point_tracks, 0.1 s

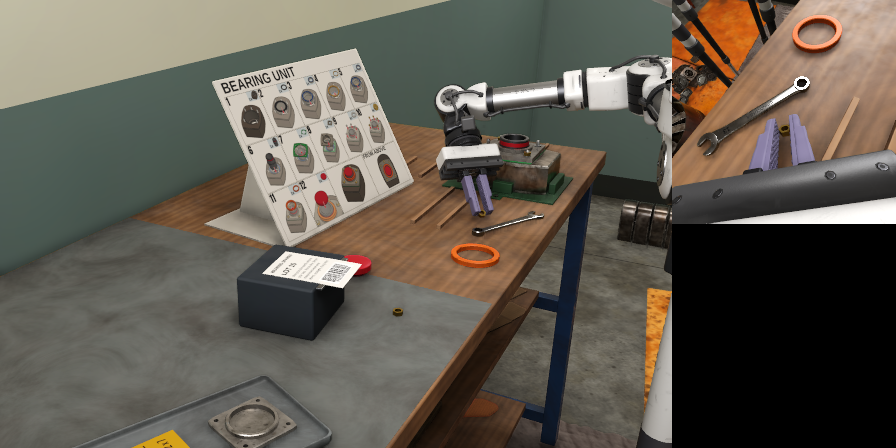R 266 -30 1362, 16 90 -40, -98 9 -20, 14. Base. Camera 1360, 0 -93 -38
0: (465.3, 150.1, 1.410)
1: (489.4, 205.8, 1.365)
2: (472.0, 207.3, 1.358)
base: (0.000, 0.000, 0.000)

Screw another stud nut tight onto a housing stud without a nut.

0: (465.1, 151.7, 1.412)
1: (488.5, 207.4, 1.366)
2: (472.6, 208.8, 1.360)
